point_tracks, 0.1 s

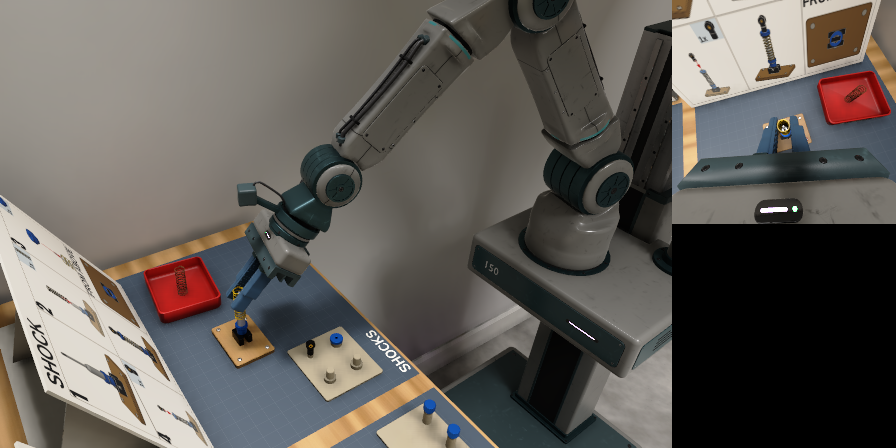R -141 106 849, -60 77 23, -39 -53 75, 16. Base. Camera 1517, 4 -82 -57
0: (285.9, 232.9, 0.822)
1: (241.0, 304.2, 0.836)
2: (234.2, 288.6, 0.863)
base: (0.000, 0.000, 0.000)

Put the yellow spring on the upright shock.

0: (285.9, 238.7, 0.828)
1: (241.0, 308.7, 0.843)
2: (234.9, 294.6, 0.867)
